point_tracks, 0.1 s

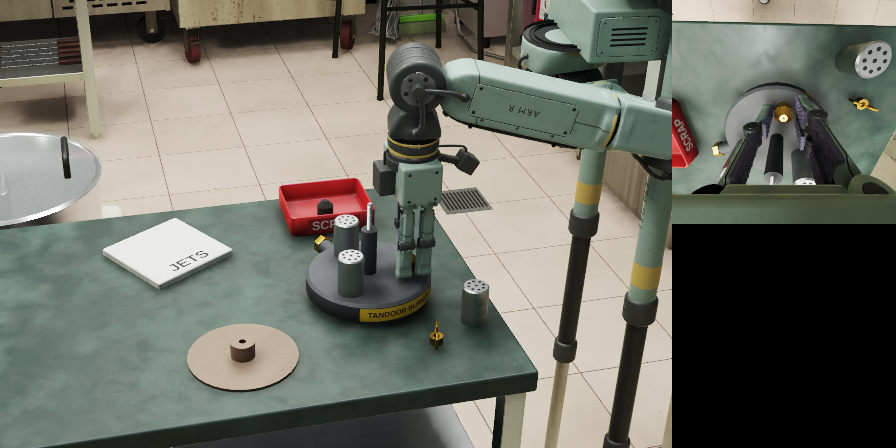R 94 40 1450, 0 87 50, 25 48 -84, 29. Base. Camera 803, 0 -87 -49
0: (411.1, 171.4, 1.390)
1: (402.0, 244.7, 1.470)
2: (413.7, 263.8, 1.429)
base: (0.000, 0.000, 0.000)

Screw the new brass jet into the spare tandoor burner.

0: (411.2, 171.3, 1.390)
1: (394.6, 246.5, 1.465)
2: (421.2, 261.5, 1.433)
